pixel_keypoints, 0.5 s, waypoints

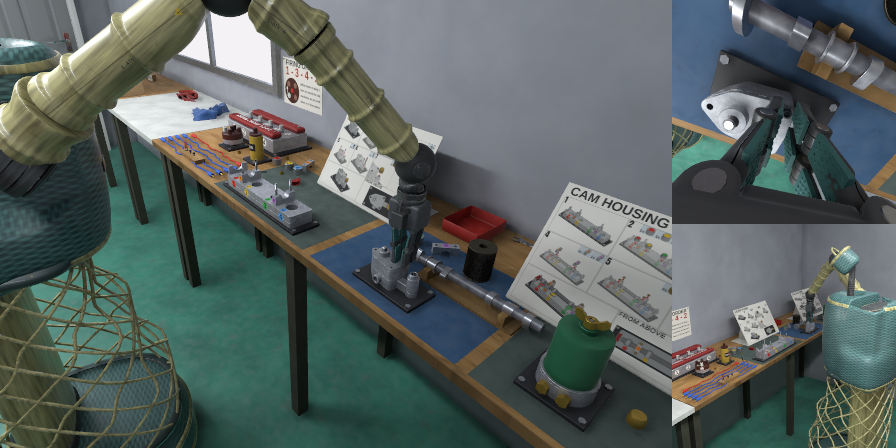R 162 73 990, -2 87 50, 73 35 -59, 13. Base. Camera 641, 2 -87 -49

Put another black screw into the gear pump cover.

R572472495560535497575545493 B500500500
